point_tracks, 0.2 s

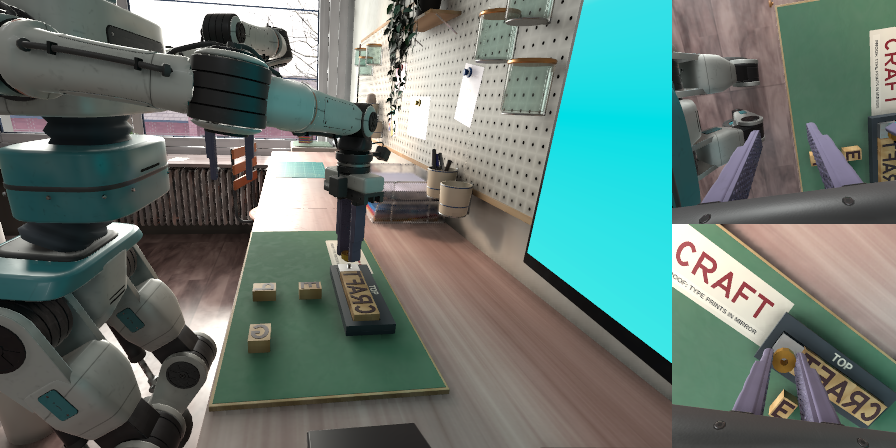R 26 57 749, -4 95 32, 58 28 -76, 28. L -213 -104 753, -4 95 32, 99 -1 13, 58. Base. Camera 1104, 4 -95 -32
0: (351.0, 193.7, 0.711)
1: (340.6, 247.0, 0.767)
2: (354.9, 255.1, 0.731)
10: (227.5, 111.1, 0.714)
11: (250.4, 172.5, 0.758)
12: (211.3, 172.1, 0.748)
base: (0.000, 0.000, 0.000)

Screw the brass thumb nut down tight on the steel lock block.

0: (350.7, 193.8, 0.710)
1: (341.5, 247.6, 0.765)
2: (354.0, 254.6, 0.733)
10: (227.4, 111.1, 0.714)
11: (250.4, 172.4, 0.758)
12: (211.3, 172.1, 0.748)
